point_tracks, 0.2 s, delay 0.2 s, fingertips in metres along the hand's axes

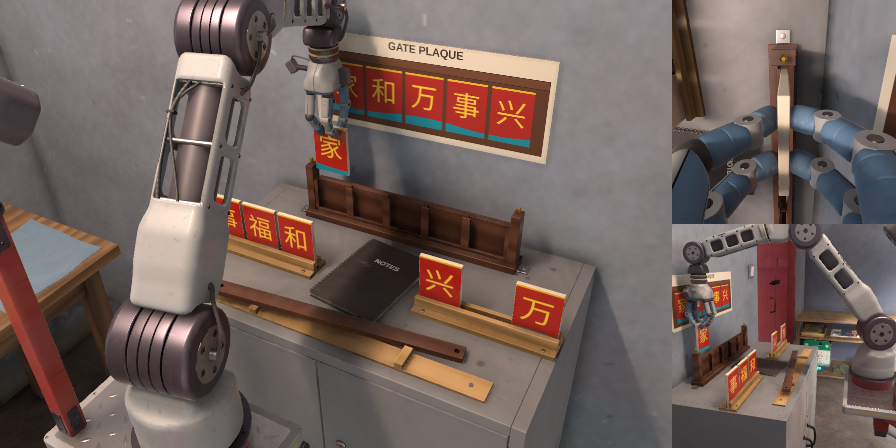R -14 -199 1378, 6 82 57, 49 -52 70, 2, tips 18 -9 146, 18 10 145, -18 9 146, -18 -10 145. Base. Camera 837, -6 -82 -56
0: (324.5, 71.6, 1.310)
1: (325.6, 129.0, 1.370)
2: (330.9, 124.5, 1.386)
3 thumb: (0.018, -0.009, 0.146)
4 index: (0.018, 0.010, 0.145)
5 middle: (-0.018, 0.009, 0.146)
6 ring: (-0.018, -0.010, 0.145)
base: (0.000, 0.000, 0.000)

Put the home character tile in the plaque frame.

0: (325.9, 93.0, 1.336)
1: (327.2, 148.2, 1.397)
2: (331.9, 144.1, 1.411)
3 thumb: (0.018, 0.003, 0.140)
4 index: (0.018, -0.007, 0.137)
5 middle: (-0.018, -0.009, 0.137)
6 ring: (-0.018, 0.007, 0.137)
